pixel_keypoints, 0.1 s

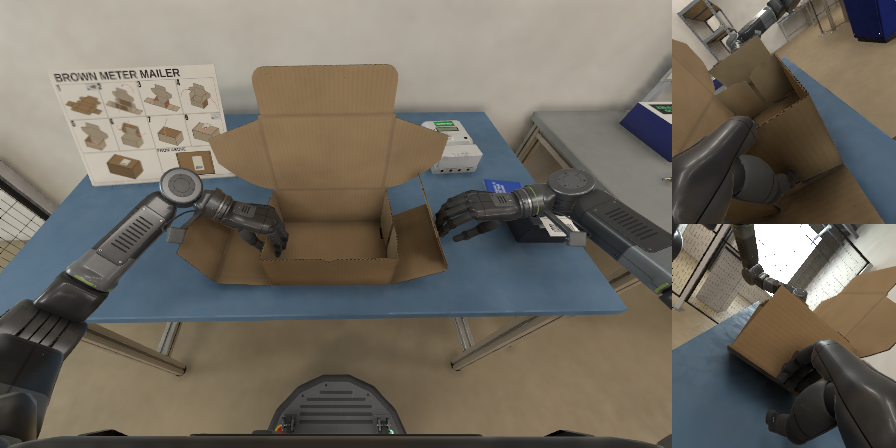R 257 23 584, -51 54 67, -86 -32 -40, 34, tips 15 22 124, 21 71 125, 4 71 125, -12 73 121, -27 74 109. L -140 61 593, 25 69 68, -97 16 20, 0, tips 17 -40 124, 21 -54 125, 5 -54 126, -13 -47 121, -28 -50 110. Base. Head 0 50. Camera 1402, 0 -63 -78

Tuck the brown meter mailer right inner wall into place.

R660466506612517496598500478t500500500i500501500m500501500l500500500 L414485514435542508442541508t499490496i500504499m500506497r501501500l501500500
